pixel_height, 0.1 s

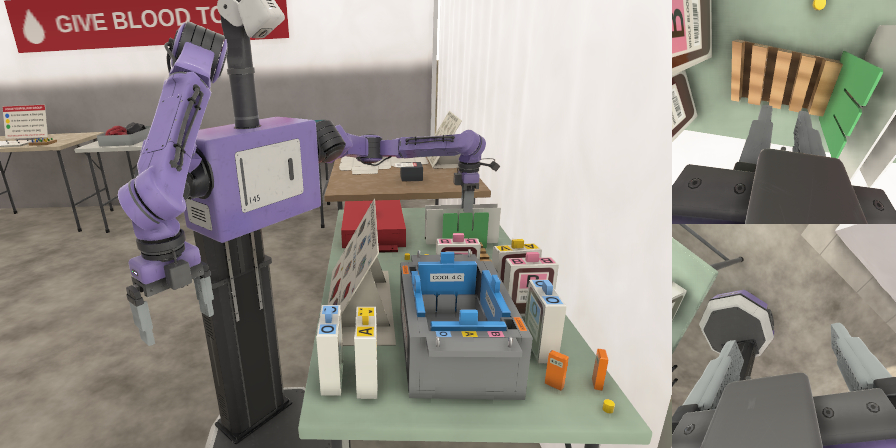R -279 401 636, 0 100 0, -69 0 -72, 94. L 413 512 1440, 0 100 -1, 6 1 100, 26. Base. Camera 724, -2 36 93, 100 5 0

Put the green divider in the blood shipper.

R177320323 L466202203500500500500 B500500500
